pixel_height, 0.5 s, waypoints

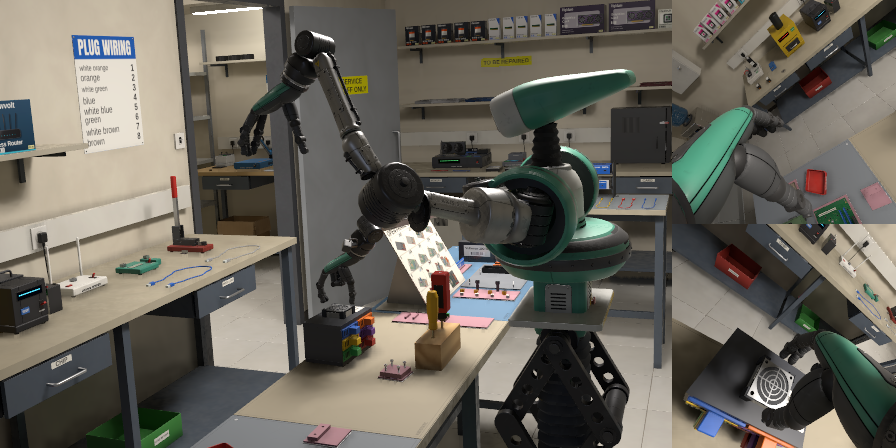R -28 599 2192, 2 100 0, -88 1 48, 70, tips 15 4 124, 24 89 125, 7 89 125, -10 40 66, -22 39 59. L -126 138 1666, 0 100 0, 92 0 -40, 96, tips 15 12 123, 21 -106 124, 4 -106 125, -13 -107 122, -28 -104 102. Base. Camera 763, -1 18 98, 100 6 0

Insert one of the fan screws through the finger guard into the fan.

R356291198500500500459t500520500i500476500m500477500r500500501l501500500 L276148624 B500500500
